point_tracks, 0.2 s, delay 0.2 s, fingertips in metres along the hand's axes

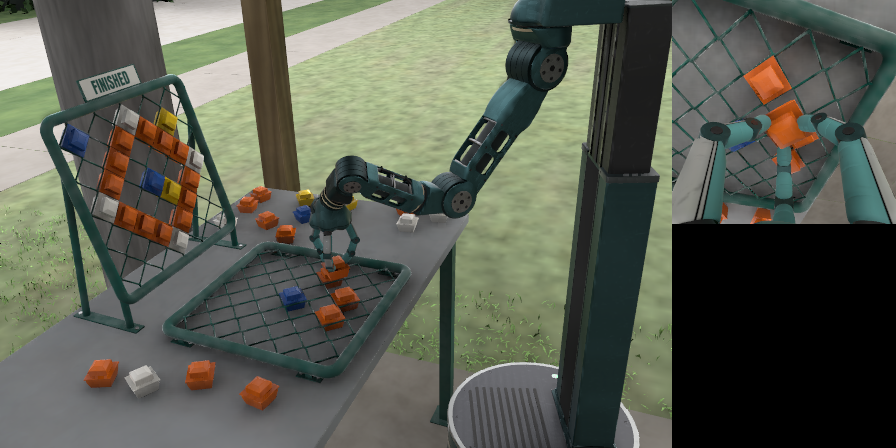R -5 85 1457, 7 90 43, 75 24 -61, 37, tips 0 -27 152, 23 13 151, -24 14 152. Base. Camera 803, -7 -90 -43
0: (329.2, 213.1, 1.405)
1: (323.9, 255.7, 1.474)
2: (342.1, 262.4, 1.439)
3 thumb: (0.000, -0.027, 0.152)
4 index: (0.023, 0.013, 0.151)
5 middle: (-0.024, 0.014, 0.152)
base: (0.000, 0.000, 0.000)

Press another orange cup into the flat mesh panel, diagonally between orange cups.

0: (329.6, 216.5, 1.408)
1: (326.7, 259.9, 1.473)
2: (339.9, 264.8, 1.447)
3 thumb: (0.000, -0.011, 0.146)
4 index: (0.006, 0.004, 0.144)
5 middle: (-0.005, 0.001, 0.143)
